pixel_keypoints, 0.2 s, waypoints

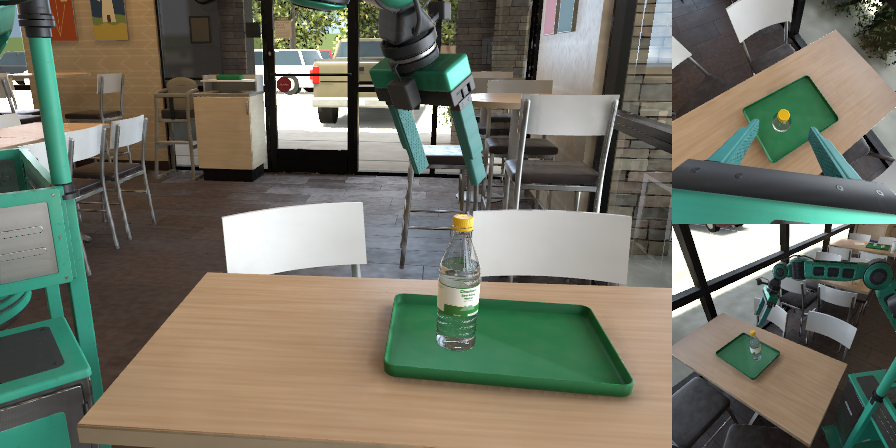R 158 -80 794, 35 76 55, 66 22 -72, 90. Camera 1212, -1 -96 -30

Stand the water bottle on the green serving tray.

done
